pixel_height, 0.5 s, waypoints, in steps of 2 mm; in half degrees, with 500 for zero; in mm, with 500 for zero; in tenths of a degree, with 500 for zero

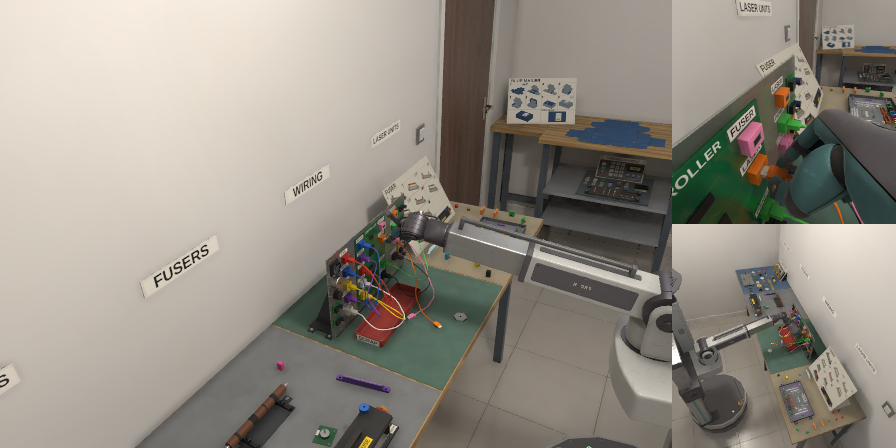R 130 893 1533, -55 76 35, 51 -3 86, 0, tips 15 36 121, 16 62 122, 7 32 70, -8 29 64, -17 31 57. Base. Camera 1964, -3 47 88, 100 6 0

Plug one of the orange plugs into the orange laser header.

R389238536501505500500t503513494i502486497m500500500r499500500l501500501 B500500500
